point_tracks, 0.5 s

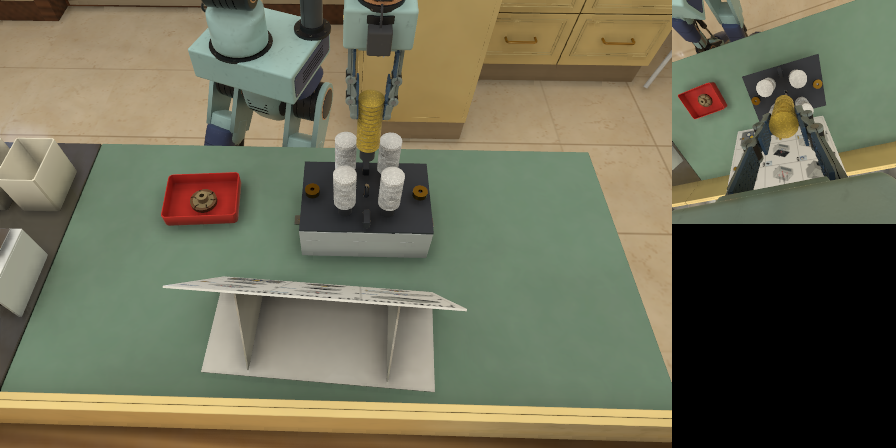R 57 -192 758, -1 56 83, 100 3 -1, 39. Camera 858, 0 -56 -83
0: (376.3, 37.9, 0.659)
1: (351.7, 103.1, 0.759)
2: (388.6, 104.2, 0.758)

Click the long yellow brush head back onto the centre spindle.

0: (372.3, 79.6, 0.719)
1: (354.4, 135.5, 0.818)
2: (381.8, 136.1, 0.817)
